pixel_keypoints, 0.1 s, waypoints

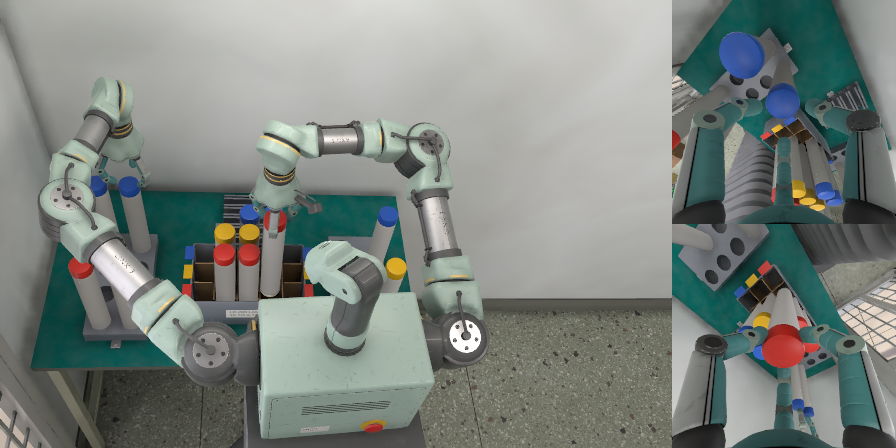R -128 -7 1356, -12 59 80, -89 29 -35, 41, tips 0 -29 146, 24 14 146, -25 15 146. L -480 -114 1489, -12 59 80, 7 -80 60, 57, tips 0 36 146, 32 -18 147, -32 -18 147. Base. Camera 2264, 12 -59 -80

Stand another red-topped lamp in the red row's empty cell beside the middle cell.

R443440499449489497430498501t500520492i475486487m525484487 L283371500295407499286441502t500500500i500500500m500500500 B500500500
